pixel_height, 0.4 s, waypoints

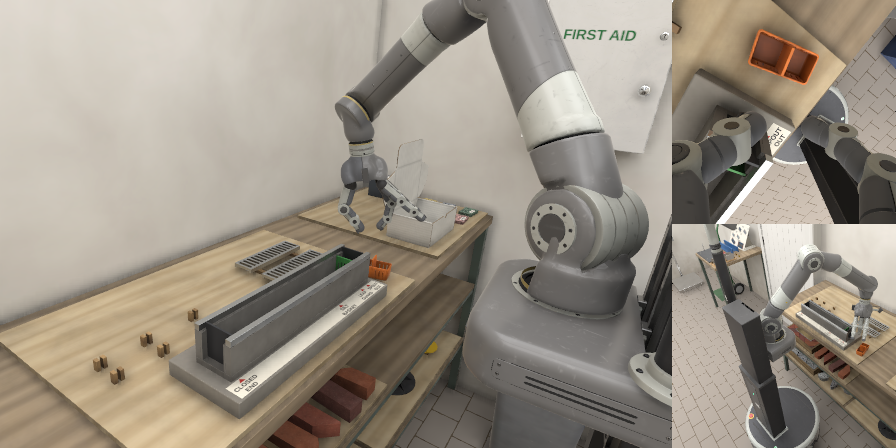R 109 370 1026, 20 98 -1, 98 -20 0, 29, tips 0 -27 176, 30 120 161, 0 25 178, -30 123 158. Base. Camera 542, 2 35 94, 100 -7 0

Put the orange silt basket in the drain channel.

R374232135501539500501t500500500i500505496m500500500r500501499 B500500500
